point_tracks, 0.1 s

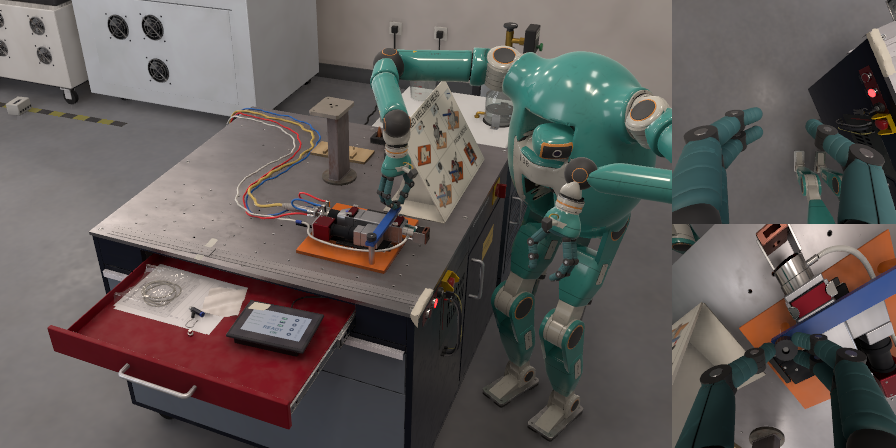R 167 -63 2134, 4 85 53, -81 34 -49, 17, tips 0 -17 145, 12 16 146, -12 17 147. L 483 103 1786, -26 92 30, -63 -39 67, 47, tips 0 33 146, 12 -32 146, -12 -31 146. Base. Camera 2002, -3 -84 -54
0: (395.7, 161.5, 2.071)
1: (400.6, 198.1, 2.143)
2: (390.2, 202.5, 2.125)
3: (0.000, -0.017, 0.145)
4: (0.012, 0.016, 0.146)
5: (-0.012, 0.017, 0.147)
10: (562.3, 219.9, 1.750)
11: (532.6, 261.4, 1.808)
12: (556.2, 274.1, 1.763)
13: (0.000, 0.033, 0.146)
14: (0.012, -0.032, 0.146)
15: (-0.012, -0.031, 0.146)
base: (0.000, 0.000, 0.000)

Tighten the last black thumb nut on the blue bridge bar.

0: (395.8, 161.7, 2.071)
1: (399.4, 200.0, 2.135)
2: (391.5, 200.6, 2.134)
3: (0.000, -0.005, 0.140)
4: (0.012, 0.008, 0.143)
5: (-0.012, 0.006, 0.143)
10: (562.2, 219.7, 1.750)
11: (532.5, 261.3, 1.808)
12: (556.1, 273.9, 1.763)
13: (0.000, 0.033, 0.145)
14: (0.012, -0.031, 0.146)
